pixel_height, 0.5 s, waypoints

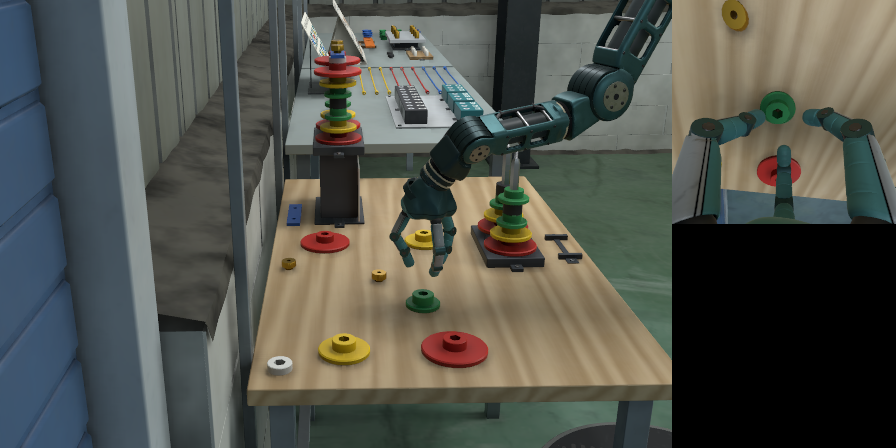R 162 564 1328, 2 100 0, 95 -2 -31, 51, tips 0 -34 152, 29 17 153, -29 17 152. Base. Camera 650, 0 35 94, 100 1 0

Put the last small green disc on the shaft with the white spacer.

R423280051500500501501t500500500i500500500m501499500 B500500500
